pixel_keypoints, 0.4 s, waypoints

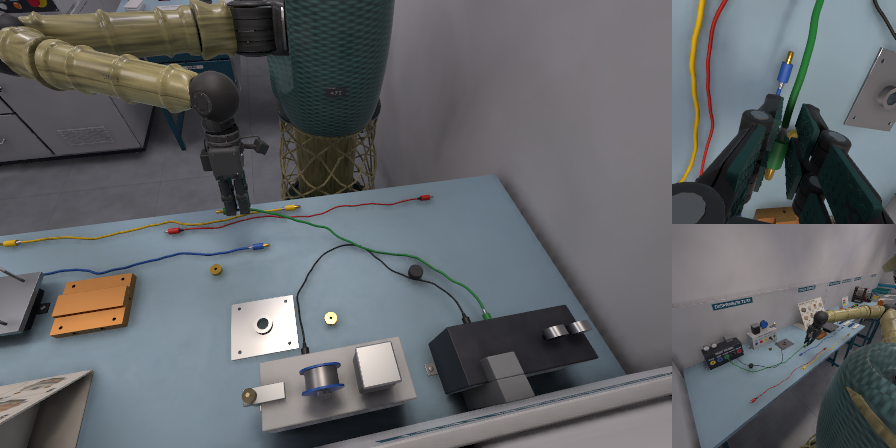R -222 -44 694, -1 80 60, 19 59 -78, 14. Base. Camera 692, 3 -57 -82

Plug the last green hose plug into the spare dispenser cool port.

R394368355402459335406464350
